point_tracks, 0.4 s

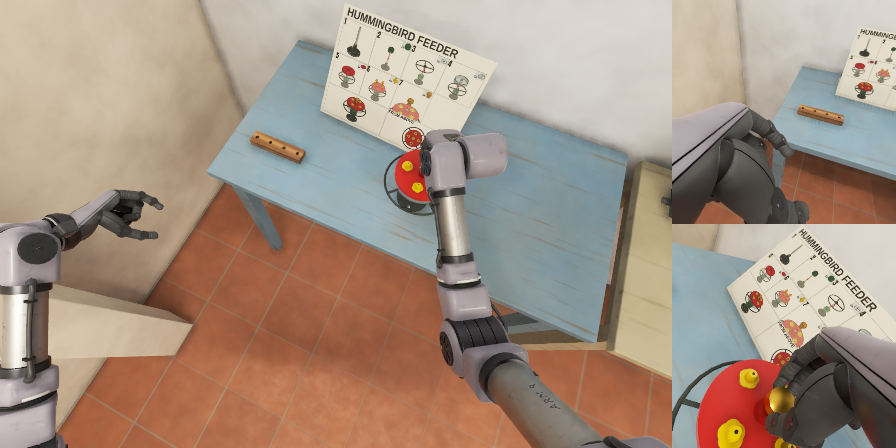R 219 -141 780, -1 36 93, -10 -93 36, 23, tips 14 27 124, 22 65 126, 5 65 125, -12 41 57, -27 39 52. L -380 -7 677, 62 28 73, 15 88 -46, 31, tips 15 -15 125, 23 -79 126, 5 -43 74, -11 -40 66, -27 -38 59. Base. Camera 855, 0 -36 -93
0: (443.1, 132.7, 0.668)
1: (428.7, 171.8, 0.772)
2: (425.1, 156.2, 0.788)
3: (0.014, 0.027, 0.124)
4: (0.022, 0.065, 0.126)
5: (0.005, 0.065, 0.125)
6: (-0.012, 0.041, 0.057)
7: (-0.027, 0.039, 0.052)
10: (82.9, 200.2, 0.589)
11: (150.2, 230.5, 0.665)
12: (153.0, 208.8, 0.688)
13: (0.015, -0.015, 0.125)
14: (0.023, -0.079, 0.126)
15: (0.005, -0.043, 0.074)
16: (-0.011, -0.040, 0.066)
17: (-0.027, -0.038, 0.059)
base: (0.000, 0.000, 0.000)

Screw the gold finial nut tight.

0: (443.1, 132.1, 0.669)
1: (423.7, 167.1, 0.777)
2: (430.9, 159.6, 0.784)
3: (0.020, 0.068, 0.104)
4: (0.020, 0.043, 0.117)
5: (0.005, 0.046, 0.116)
6: (-0.012, 0.042, 0.056)
10: (83.2, 200.1, 0.589)
11: (150.4, 230.4, 0.665)
12: (153.3, 208.6, 0.689)
14: (0.023, -0.078, 0.126)
